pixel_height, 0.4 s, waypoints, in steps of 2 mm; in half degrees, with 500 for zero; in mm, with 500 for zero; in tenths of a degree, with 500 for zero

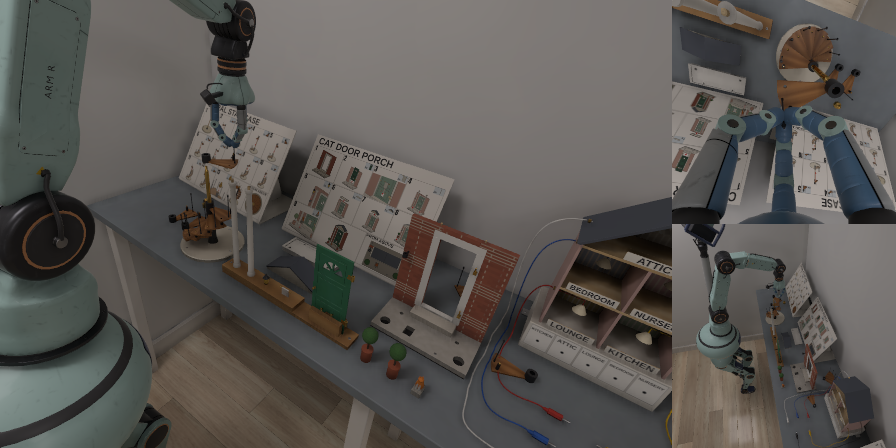R -210 313 839, -3 100 0, -66 -2 75, 0, tips 0 -8 146, 6 4 146, -7 4 146. Base. Camera 1418, 5 52 85, 100 -10 0

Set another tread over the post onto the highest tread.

R233146545t500508496i490494494m510494494 B500500500
